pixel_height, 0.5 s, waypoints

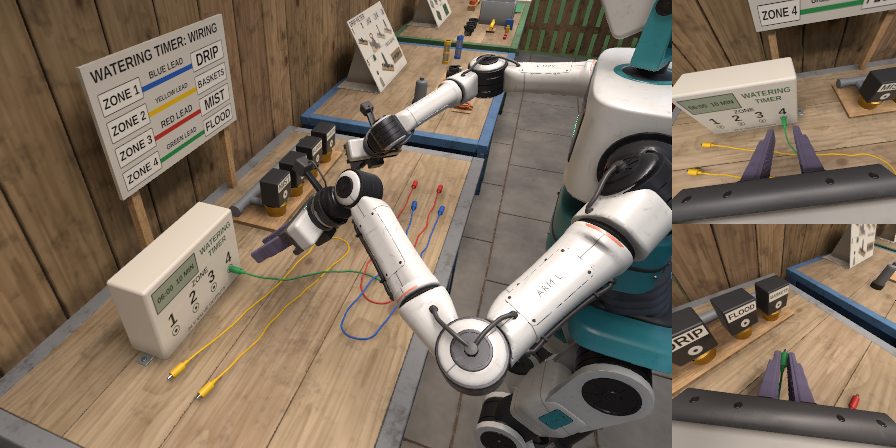R 55 611 1106, -21 68 70, 96 0 29, 13. L -141 568 692, -68 68 27, 37 0 93, 34. Base. Camera 691, 0 59 81, 100 1 0

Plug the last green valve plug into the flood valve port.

R354156097500468500487 L264248123 B500500500
